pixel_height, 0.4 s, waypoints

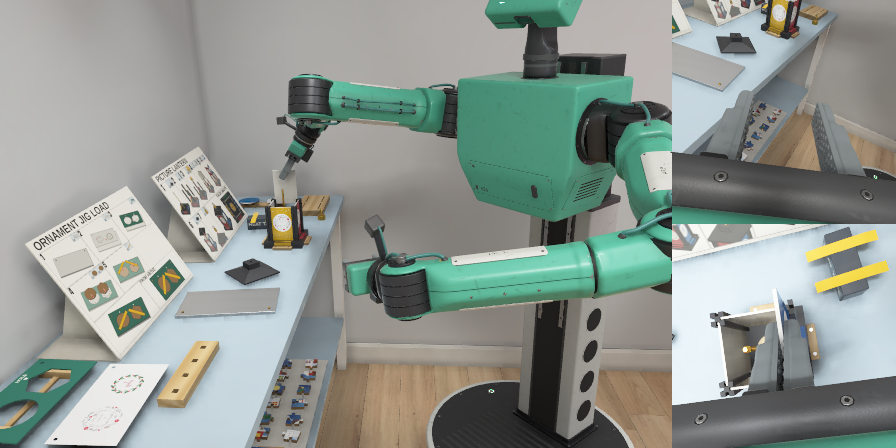R -186 429 1711, -54 84 7, 12 0 99, 2. L 26 406 936, -27 20 94, 96 0 28, 47. Base. Camera 637, -2 33 94, 100 5 0

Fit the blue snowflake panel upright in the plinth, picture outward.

R284192150500500500498 L361263231 B500500500
